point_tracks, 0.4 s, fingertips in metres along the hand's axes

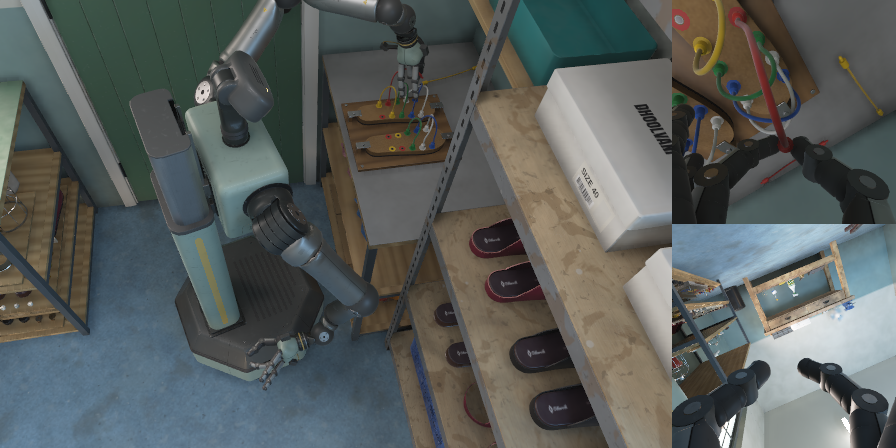R -264 430 1706, -94 30 -16, 32 61 -73, 22, tips 0 -21 145, 23 103 129, 0 19 147, -23 103 129. L 257 -468 1658, 33 40 85, 42 -87 25, 6, tips 0 14 144, 23 -79 145, 0 -10 146, -23 -78 145. Base. Camera 2089, 4 -54 -84
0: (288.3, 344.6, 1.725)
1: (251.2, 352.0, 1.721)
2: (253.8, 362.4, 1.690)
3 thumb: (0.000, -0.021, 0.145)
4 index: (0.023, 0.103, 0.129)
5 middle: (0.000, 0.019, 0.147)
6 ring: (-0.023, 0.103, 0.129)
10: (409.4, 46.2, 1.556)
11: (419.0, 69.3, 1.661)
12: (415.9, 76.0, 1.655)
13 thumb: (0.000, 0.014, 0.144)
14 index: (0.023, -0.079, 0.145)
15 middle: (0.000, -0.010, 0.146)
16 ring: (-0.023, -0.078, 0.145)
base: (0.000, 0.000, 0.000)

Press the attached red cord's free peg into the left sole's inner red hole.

0: (288.3, 344.5, 1.724)
1: (251.3, 352.0, 1.721)
2: (253.9, 362.4, 1.690)
5 middle: (0.000, 0.019, 0.146)
10: (396.3, 53.7, 1.544)
11: (410.5, 78.3, 1.641)
12: (405.2, 82.2, 1.643)
13 thumb: (0.000, -0.011, 0.130)
15 middle: (0.000, 0.028, 0.120)
16 ring: (-0.023, -0.078, 0.146)
